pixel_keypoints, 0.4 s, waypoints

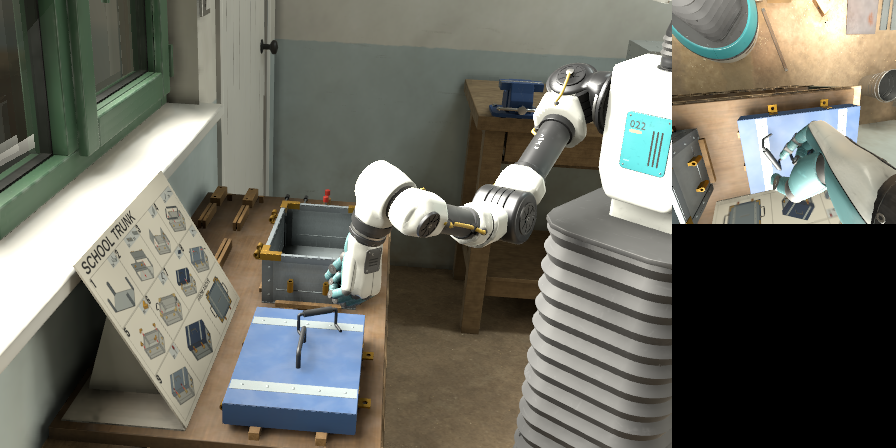R -1 106 1307, -60 32 73, 31 94 -15, 13, tips 15 27 124, 15 67 126, 6 44 74, -10 40 66, -22 39 60. Base. Camera 765, 4 -92 -38

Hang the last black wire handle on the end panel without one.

R522556495495575511496607503t500500500i500500500m500500500r500500500l500500500 B500500500
